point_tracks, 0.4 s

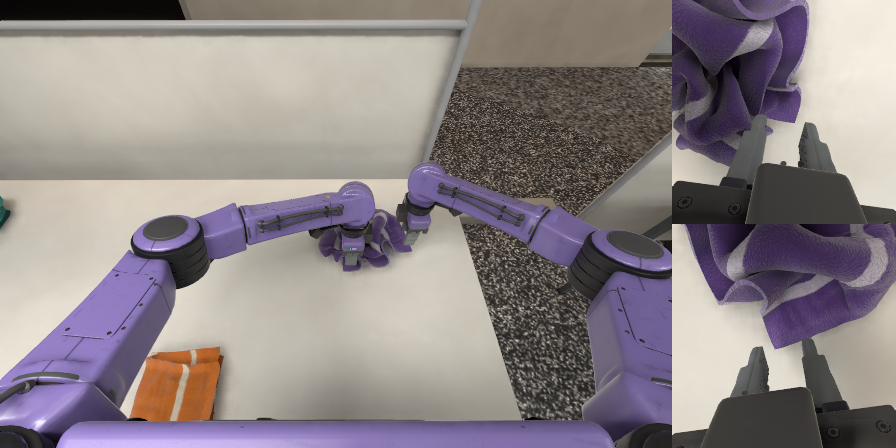R 198 29 804, 0 58 81, 0 -81 58, 35. L 39 79 768, 0 58 81, 1 81 -58, 34. Base. Head 0 54. Camera 1522, 0 -58 -81
0: (417.0, 205.9, 0.707)
1: (408.6, 241.8, 0.788)
2: (405.7, 225.2, 0.820)
10: (351.9, 226.9, 0.671)
11: (350.0, 262.1, 0.753)
12: (349.3, 244.3, 0.784)
base: (0.000, 0.000, 0.000)
head: (-0.001, 0.950)

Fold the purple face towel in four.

0: (415.7, 209.4, 0.721)
1: (407.4, 243.8, 0.803)
2: (404.7, 228.3, 0.833)
10: (350.2, 231.3, 0.683)
11: (348.6, 264.7, 0.766)
12: (348.0, 248.3, 0.795)
head: (-0.003, 0.950)
